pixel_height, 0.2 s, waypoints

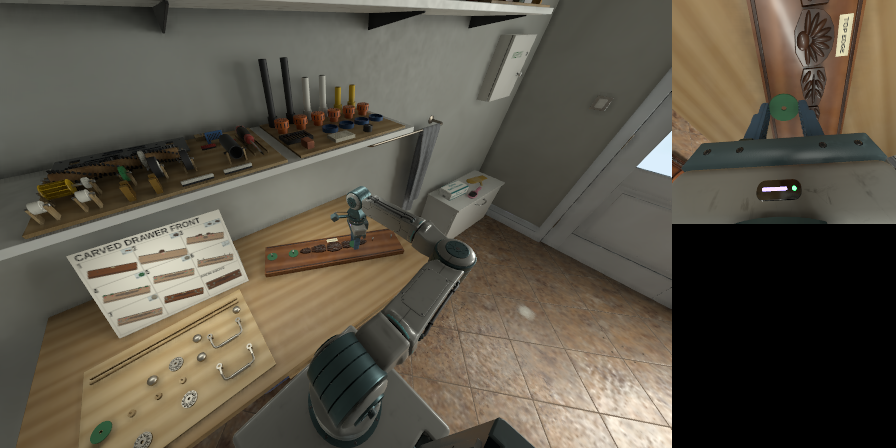R 78 681 647, -1 100 -1, -20 1 98, 39. Base. Camera 769, 0 67 75, 100 0 0

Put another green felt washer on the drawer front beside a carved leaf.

R362236087501499499488 B500500500
